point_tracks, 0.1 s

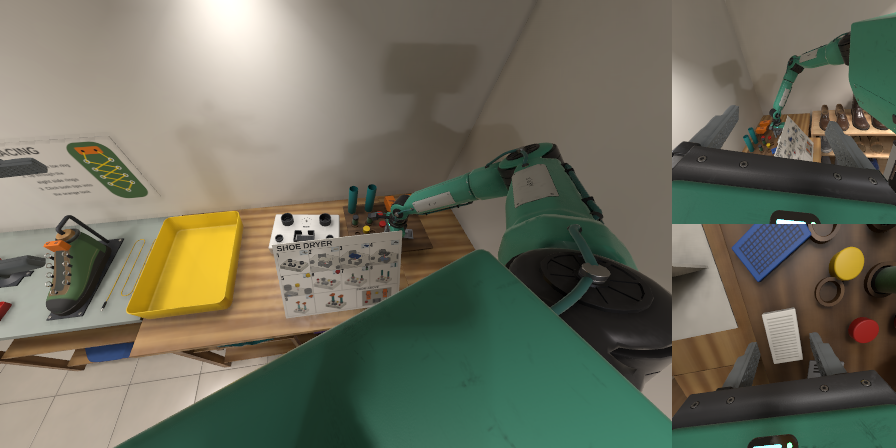R 226 67 967, -7 61 79, -11 -79 60, 64. L -352 -13 254, 93 -22 31, 30 92 -25, 110. Base. Head -27 52. Camera 856, 0 -61 -79
0: (395.3, 221.4, 0.873)
1: (389.9, 246.8, 0.942)
2: (385.1, 230.7, 0.992)
10: (-143.6, 236.6, 0.217)
11: (21.3, 267.0, 0.238)
12: (26.3, 162.3, 0.270)
base: (0.000, 0.000, 0.000)
head: (-0.473, 0.908)

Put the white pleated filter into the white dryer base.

0: (395.2, 221.4, 0.873)
1: (389.8, 246.8, 0.942)
2: (385.0, 230.7, 0.992)
10: (-143.4, 236.6, 0.217)
11: (21.3, 266.9, 0.238)
12: (26.2, 162.3, 0.270)
